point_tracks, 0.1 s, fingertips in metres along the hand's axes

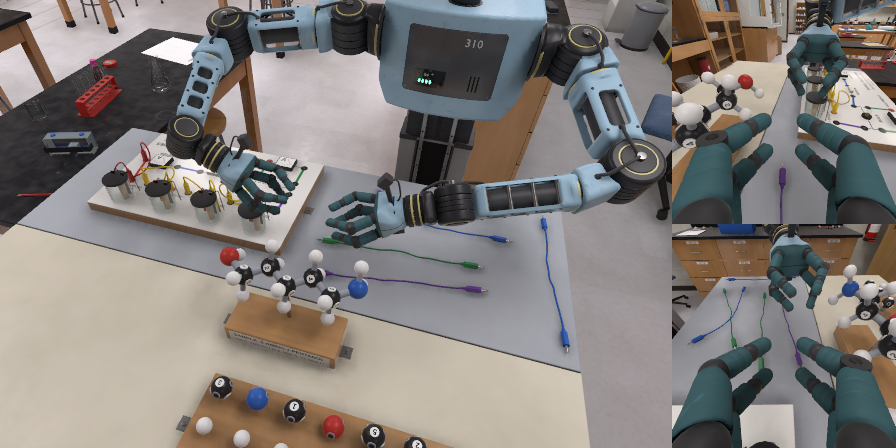R -112 -55 856, 84 52 16, -29 67 -68, 24, tips 19 -20 131, 19 20 131, -19 20 131, -19 -20 131. L 3 -5 811, -95 13 29, 12 -70 71, 24, tips 19 20 131, 19 -20 131, -19 -20 132, -19 20 131. Base. Camera 1585, 2 -71 -70
0: (228.6, 164.3, 0.837)
1: (284.1, 189.6, 0.871)
2: (275.9, 203.1, 0.841)
3 thumb: (0.019, -0.020, 0.131)
4 index: (0.019, 0.020, 0.131)
5 middle: (-0.019, 0.020, 0.131)
6 ring: (-0.019, -0.020, 0.131)
10: (397.7, 211.8, 0.776)
11: (337.6, 212.5, 0.827)
12: (335.0, 228.3, 0.795)
13 thumb: (0.019, 0.020, 0.131)
14 index: (0.019, -0.020, 0.131)
15 middle: (-0.019, -0.020, 0.132)
16 ring: (-0.019, 0.020, 0.131)
base: (0.000, 0.000, 0.000)

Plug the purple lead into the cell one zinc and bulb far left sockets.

0: (227.8, 164.3, 0.838)
1: (283.2, 189.5, 0.872)
2: (275.1, 202.9, 0.842)
10: (396.2, 213.1, 0.780)
11: (336.5, 213.8, 0.830)
12: (333.8, 229.7, 0.799)
13 thumb: (0.019, 0.020, 0.132)
14 index: (0.019, -0.020, 0.132)
15 middle: (-0.019, -0.020, 0.131)
